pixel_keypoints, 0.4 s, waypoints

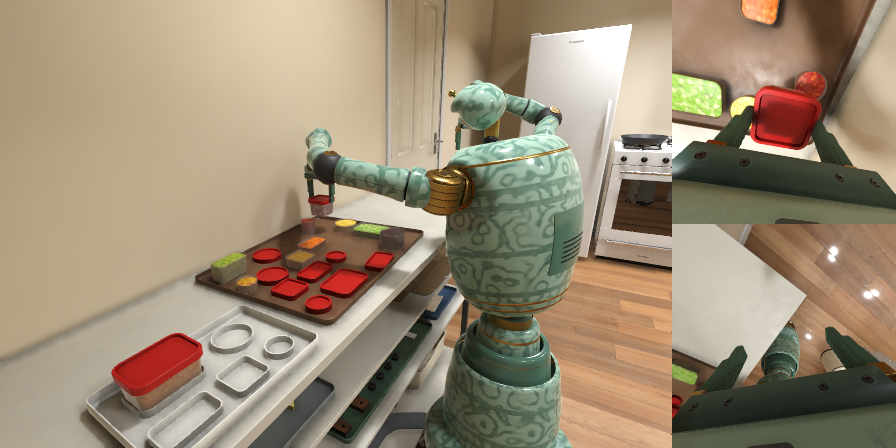R 560 -324 1509, 4 94 33, 97 -11 20, 110. L -54 -98 1355, 3 94 34, -85 -15 51, 79. Base. Camera 484, -5 -94 -33

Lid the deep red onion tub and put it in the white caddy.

R636338500619384500647381500 L483426389475476392496481392 B500500500
